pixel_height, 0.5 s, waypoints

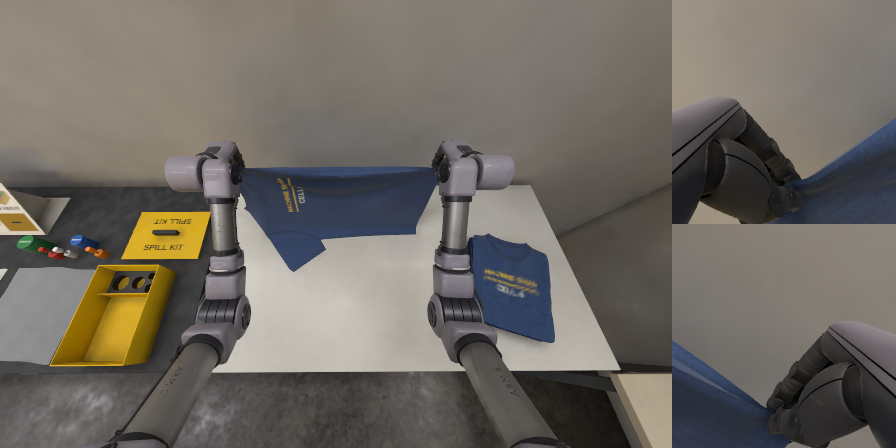R 310 532 471, 0 96 30, 0 -30 96, 0, tips 13 37 125, 21 52 126, 5 52 126, -11 48 122, -28 48 110. L -294 531 467, 0 96 30, 1 30 -96, 0, tips 14 -36 125, 21 -51 126, 5 -51 126, -11 -48 122, -28 -49 110. Base. Head 0 63. Camera 885, 0 89 45, 100 0 0

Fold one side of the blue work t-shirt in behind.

R442147408506500500500t509545474i498473486m500485492r500499499l500500500 L233148409506500501500t507455474i498526486m500513493r500500500l500499500 B500500500
